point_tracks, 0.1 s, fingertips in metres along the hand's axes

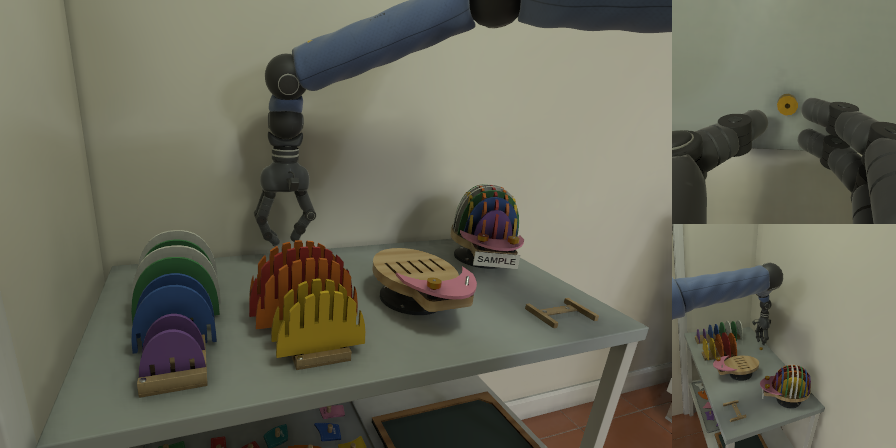R -122 25 969, -5 94 33, -95 5 -30, 28, tips 0 -26 177, 15 24 178, -15 24 178. Camera 1216, 5 -95 -32
0: (284.0, 184.5, 0.930)
1: (293.4, 233.0, 0.976)
2: (273.5, 234.2, 0.962)
3 thumb: (0.000, -0.026, 0.177)
4 index: (0.015, 0.024, 0.178)
5 middle: (-0.015, 0.024, 0.178)

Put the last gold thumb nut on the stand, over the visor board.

0: (283.7, 193.6, 0.937)
1: (292.7, 241.0, 0.986)
2: (273.0, 242.4, 0.971)
